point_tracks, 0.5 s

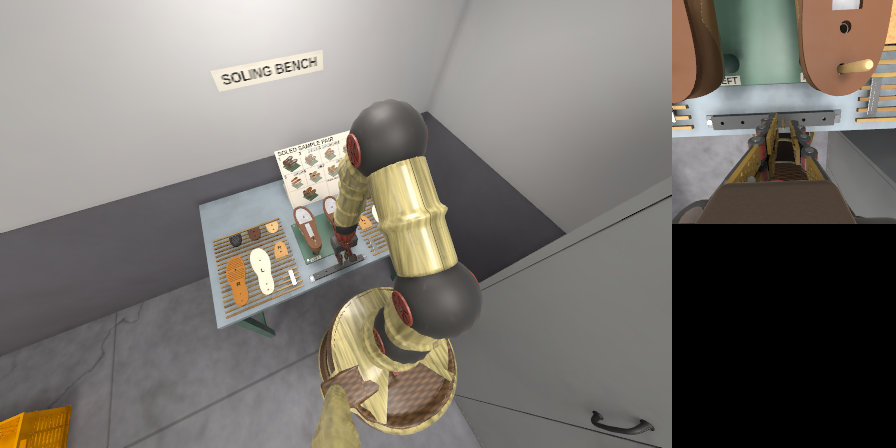R 30 142 954, 0 53 85, 91 -35 21, 18. Base. Camera 956, 0 -53 -85
0: (342.8, 243.8, 0.852)
1: (337.9, 258.1, 0.950)
2: (346.0, 254.8, 0.958)
base: (0.000, 0.000, 0.000)

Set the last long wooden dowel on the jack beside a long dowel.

0: (342.4, 247.0, 0.872)
1: (337.6, 260.7, 0.970)
2: (345.5, 257.4, 0.978)
